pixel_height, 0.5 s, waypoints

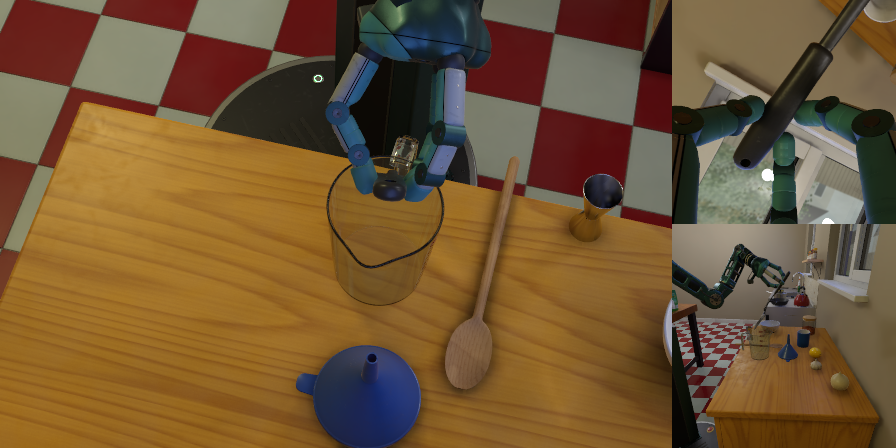R 62 737 408, -15 55 -82, 99 4 -15, 24, tips 0 -25 152, 15 9 150, -16 9 150. Camera 1132, 1 89 45, 100 -2 0

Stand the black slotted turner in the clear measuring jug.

R389238292499498502485t500520490i497488496m503488496
